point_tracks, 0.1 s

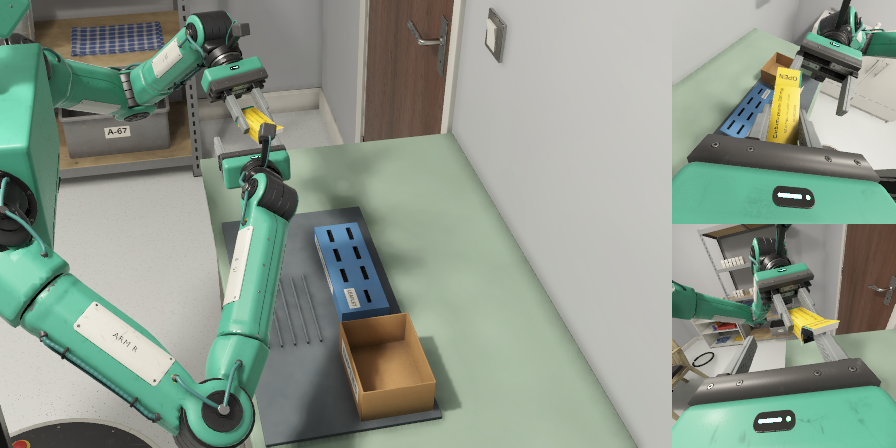R -162 -147 1646, -27 -53 81, 96 -16 22, 84. L -146 -186 1697, 44 86 -25, -85 31 -42, 37. Base. Camera 1214, 2 -79 -61
0: (257.4, 172.7, 1.550)
1: (214.7, 144.2, 1.635)
2: (272.4, 135.8, 1.658)
10: (228.2, 68.0, 1.727)
11: (241.1, 125.8, 1.685)
12: (268.9, 117.5, 1.709)
base: (0.000, 0.000, 0.000)

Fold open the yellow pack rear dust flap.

0: (262.6, 171.9, 1.552)
1: (219.5, 143.4, 1.637)
2: (277.5, 135.1, 1.660)
10: (227.9, 68.0, 1.727)
11: (241.3, 125.6, 1.685)
12: (266.4, 118.4, 1.706)
